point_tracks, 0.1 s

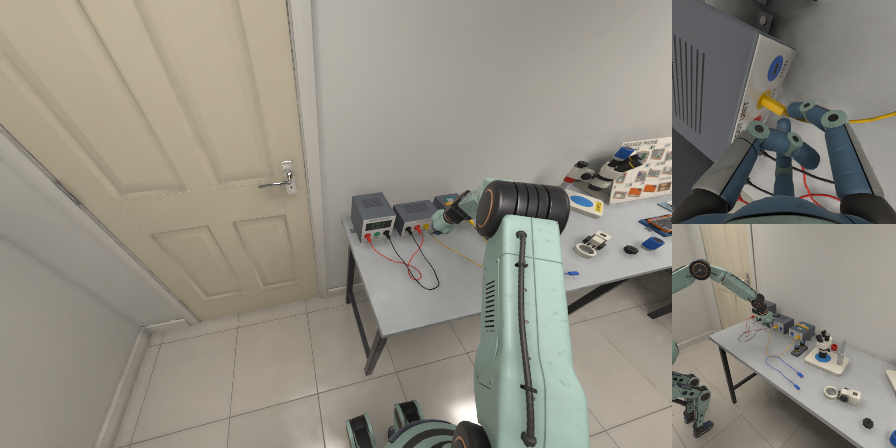R 403 25 945, -6 33 94, 8 94 -33, 20, tips 0 27 97, 12 7 146, -12 7 147. Base. Camera 1498, 0 -71 -70
0: (445.3, 218.9, 0.833)
1: (429.3, 224.4, 0.952)
2: (431.5, 233.4, 0.939)
3: (0.000, 0.027, 0.097)
4: (0.012, 0.007, 0.146)
5: (-0.012, 0.007, 0.147)
base: (0.000, 0.000, 0.000)

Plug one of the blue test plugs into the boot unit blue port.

0: (448.8, 214.4, 0.809)
1: (432.0, 220.6, 0.928)
2: (434.2, 229.8, 0.915)
3: (0.000, 0.026, 0.098)
4: (0.011, 0.006, 0.146)
base: (0.000, 0.000, 0.001)
